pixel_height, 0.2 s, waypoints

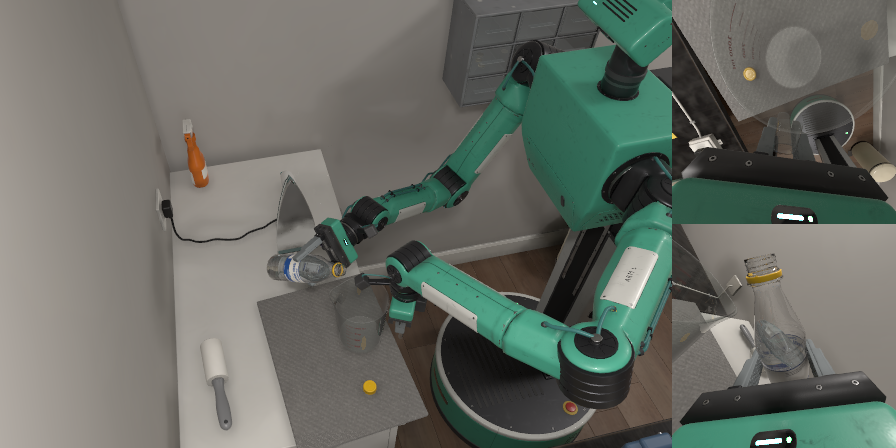R -81 1002 773, -71 8 -70, -41 -86 31, 59. L 128 1064 673, -1 100 1, 25 0 97, 22. Camera 1237, -1 74 67, 100 1 0

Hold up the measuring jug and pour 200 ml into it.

R307267243510500517494 L400321173500500500492
